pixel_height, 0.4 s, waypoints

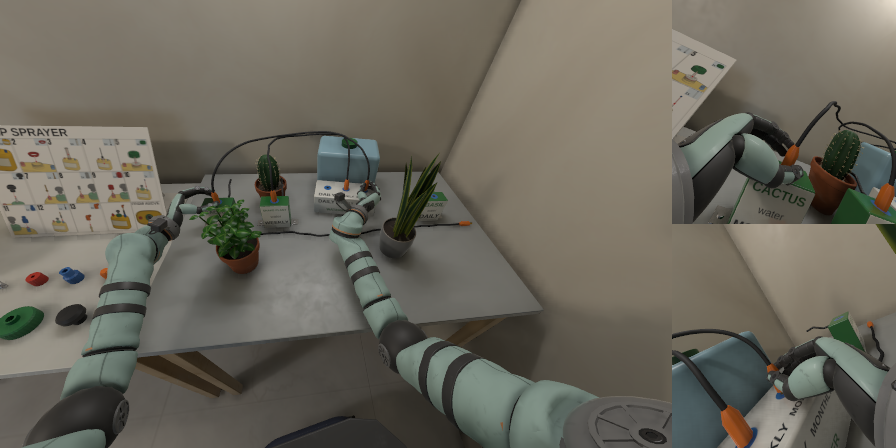R 120 431 582, -15 14 98, 97 -16 17, 5, tips 24 39 101, 23 59 108, 6 55 107. L -306 408 466, 79 20 58, 53 26 -81, 22, tips 13 -22 104, 21 -57 105, 6 -57 105. Base. Head -16 34. Camera 519, 5 72 69, 100 -6 0

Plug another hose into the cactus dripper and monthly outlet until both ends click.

R364186089499500502499t500499500i500501500m500501500 L213198107500500500499t500500500i500502500m499500500 B500500500
